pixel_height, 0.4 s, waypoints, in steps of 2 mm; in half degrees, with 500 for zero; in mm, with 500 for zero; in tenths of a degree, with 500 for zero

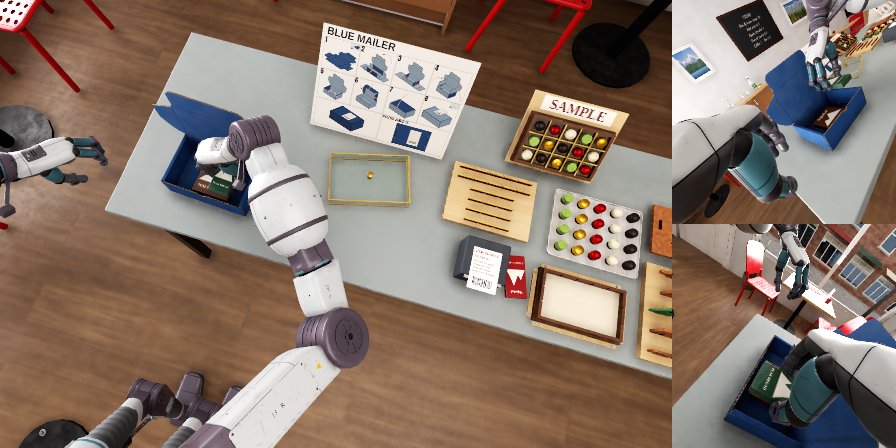R -265 989 436, 1 100 -1, -94 1 34, 49, tips 22 23 153, 30 92 154, 6 92 154. L -599 965 436, 18 97 18, -70 26 -66, 45, tips 22 -25 153, 30 -90 154, 6 -91 154. Base. Camera 1936, 2 96 29, 100 -2 0

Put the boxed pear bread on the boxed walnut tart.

R209164459501500500485t502526494i500483496m500490498 L089167485500500500499t500500500i500500500 B500500500
